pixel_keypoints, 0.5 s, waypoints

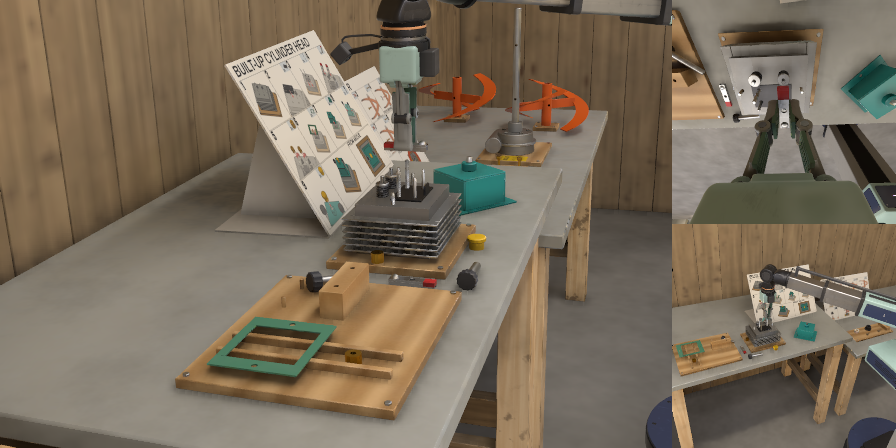R 99 -122 1283, 4 94 33, 33 -32 89, 12. Base. Camera 446, -4 -95 -32

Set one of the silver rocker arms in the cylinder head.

R567256503567384507571379498 B500500500
